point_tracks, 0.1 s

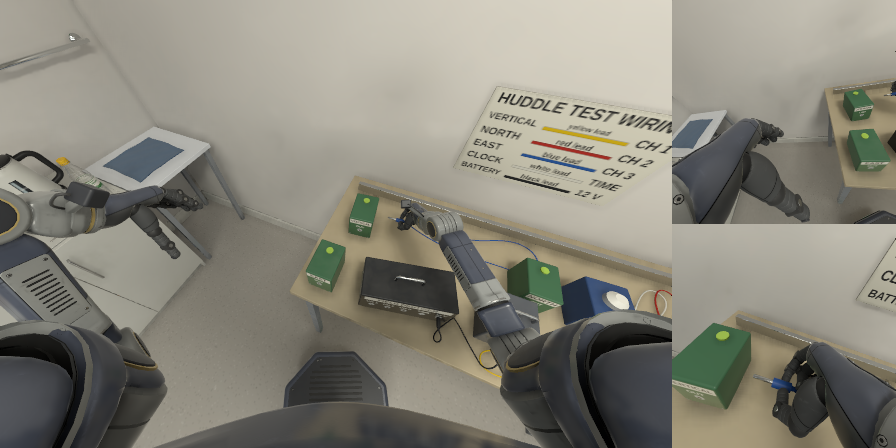R 229 -6 804, -38 39 84, 40 -75 53, 1, tips 18 34 106, 19 57 108, 6 45 63, -10 43 56, -22 41 51. L -308 7 458, 34 54 77, 1 81 -58, 96, tips 15 12 123, 21 -106 124, 4 -106 125, -13 -107 122, -28 -104 102. Base. Camera 765, 0 -58 -81
0: (422.6, 206.1, 0.703)
1: (398.1, 223.6, 0.798)
2: (399.6, 219.2, 0.809)
3: (0.018, 0.034, 0.106)
4: (0.019, 0.057, 0.108)
5: (0.006, 0.045, 0.063)
6: (-0.010, 0.043, 0.056)
7: (-0.022, 0.041, 0.051)
10: (121.7, 187.2, 0.366)
11: (172.9, 251.5, 0.424)
12: (194.5, 204.6, 0.491)
13: (0.015, 0.012, 0.123)
14: (0.021, -0.106, 0.124)
15: (0.004, -0.106, 0.125)
16: (-0.013, -0.107, 0.122)
17: (-0.028, -0.104, 0.102)
base: (0.000, 0.000, 0.000)

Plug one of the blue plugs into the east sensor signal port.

0: (404.5, 205.9, 0.694)
1: (381.9, 223.5, 0.789)
2: (383.5, 219.3, 0.799)
3: (0.020, 0.047, 0.099)
4: (0.021, 0.045, 0.101)
5: (0.006, 0.046, 0.062)
6: (-0.010, 0.044, 0.055)
10: (121.6, 187.1, 0.365)
11: (172.8, 251.5, 0.424)
12: (194.4, 204.5, 0.491)
